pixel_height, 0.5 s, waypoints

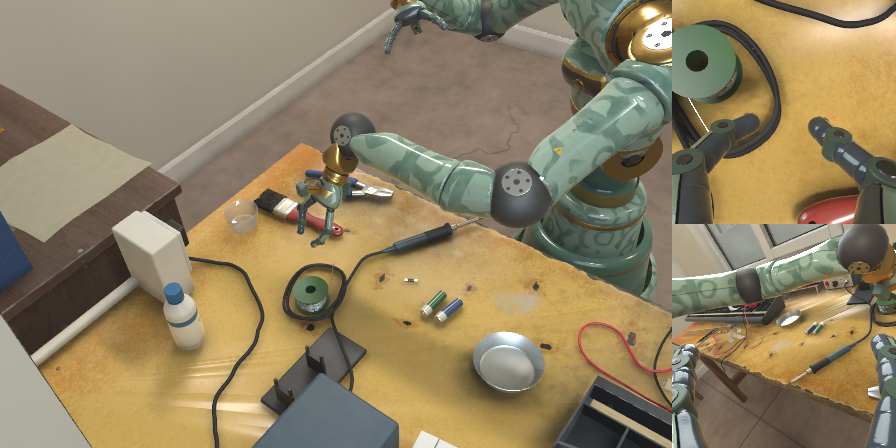R 92 552 992, 4 7 -100, -93 37 -1, 83, tips 0 -50 96, 0 49 97. L -93 726 720, -45 83 -34, -61 -1 80, 24, tips 0 18 96, 0 -17 97. Camera 792, -5 70 71, 100 7 0

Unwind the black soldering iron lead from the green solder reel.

R414037240500500500500 L302257028500500500501t500500500i500500500
